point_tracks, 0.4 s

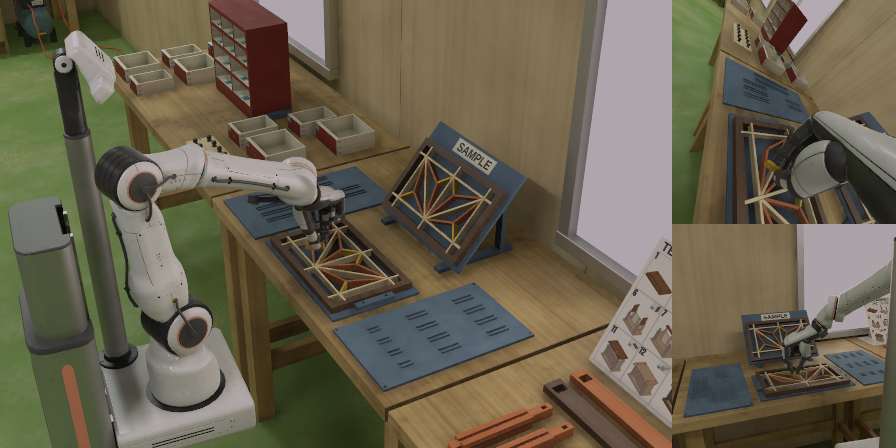R -46 41 2208, 15 82 56, 17 -57 80, 0, tips 21 56 176, 33 78 178, 7 77 178, -15 60 80, -31 60 72. Base. Camera 1233, -2 -86 -51
0: (308.2, 199.0, 2.142)
1: (315.5, 242.5, 2.200)
2: (317.1, 237.6, 2.216)
3: (0.021, 0.056, 0.176)
4: (0.033, 0.078, 0.178)
5: (0.007, 0.077, 0.178)
6: (-0.015, 0.060, 0.080)
7: (-0.031, 0.060, 0.072)
base: (0.000, 0.000, 0.000)

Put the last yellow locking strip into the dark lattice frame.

0: (295.8, 190.9, 2.192)
1: (304.7, 233.4, 2.250)
2: (307.1, 228.6, 2.266)
3: (0.025, 0.084, 0.165)
4: (0.030, 0.063, 0.172)
5: (0.008, 0.062, 0.170)
6: (-0.015, 0.061, 0.080)
